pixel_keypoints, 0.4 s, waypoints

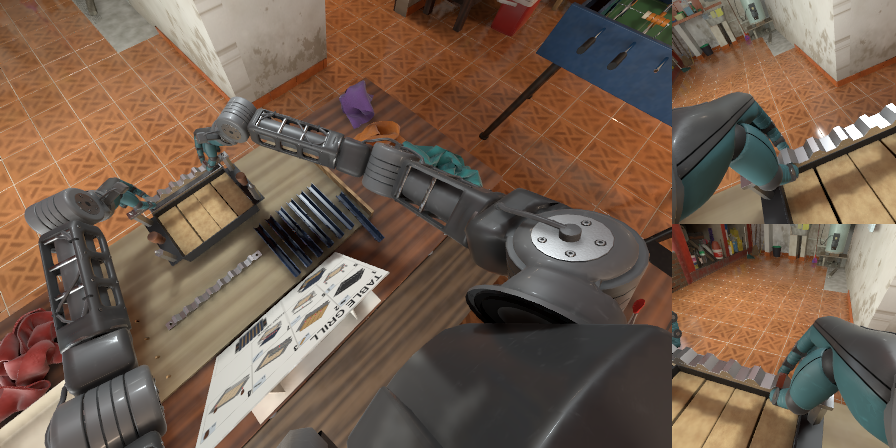R -369 -173 693, -37 64 68, -67 -68 28, 8, tips 16 31 124, 17 62 125, 7 45 63, -10 43 56. L -502 -61 648, 19 20 96, 68 68 -27, 8, tips 16 -31 124, 16 -62 125, 7 -45 63, -10 -43 55. Base. Head -50 68. Camera 1558, 0 -37 -93

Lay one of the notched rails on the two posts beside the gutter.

R371351500374415498367402503t500491500i499508500m500498507r500499505 L262441501316472498309457504t499508500i499492500m500501507r500503506 B500500500
